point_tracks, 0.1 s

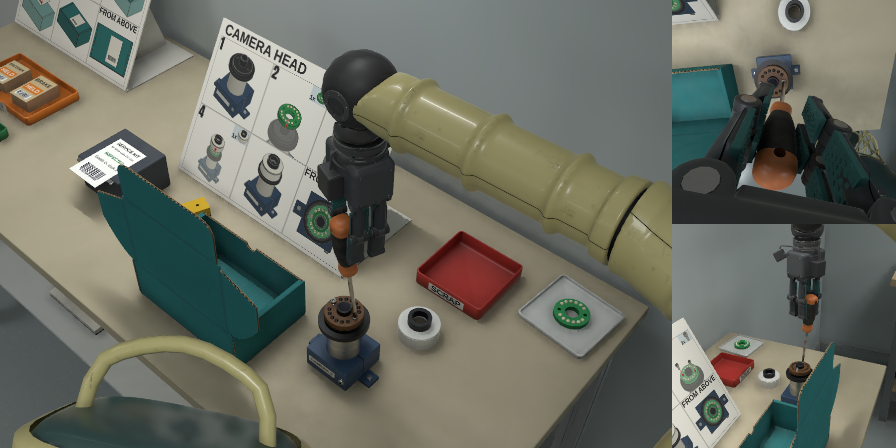R 28 16 1080, 0 71 70, 45 63 -64, 31. Camera 1832, 1 -72 -70
0: (358.4, 165.1, 0.996)
1: (347.9, 223.4, 1.096)
2: (366.1, 248.5, 1.064)

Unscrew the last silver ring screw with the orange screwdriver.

0: (357.8, 167.3, 0.998)
1: (342.8, 231.3, 1.091)
2: (369.8, 244.8, 1.073)
